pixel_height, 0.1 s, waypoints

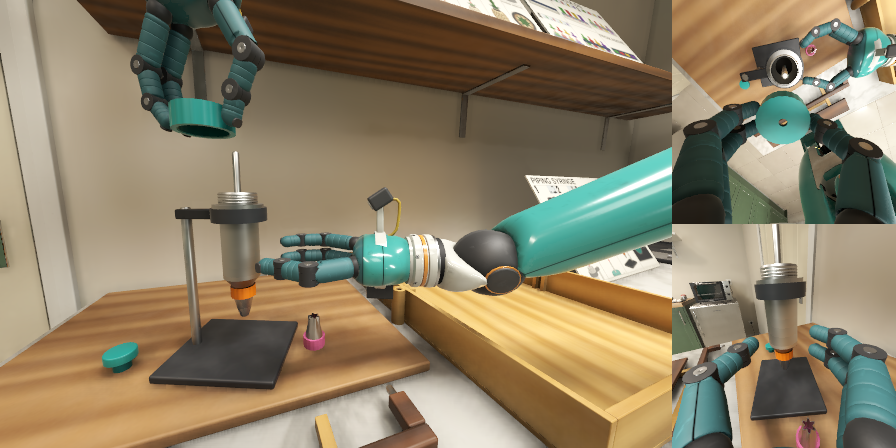R -64 81 281, -99 1 11, 11 0 99, 56, tips 0 -37 146, 12 36 147, -12 36 147. L -129 -75 243, 1 100 -1, 96 -1 -29, 49, tips 0 33 145, 12 -34 147, -12 -32 146. Base. Head -10 8. Camera 224, 0 14 99, 100 0 0

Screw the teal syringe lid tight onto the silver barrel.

R283256144500500500501t500500500i500500500m500501500 L202112299501501500486t500484496i500513497m500514498 B500500500 E504499
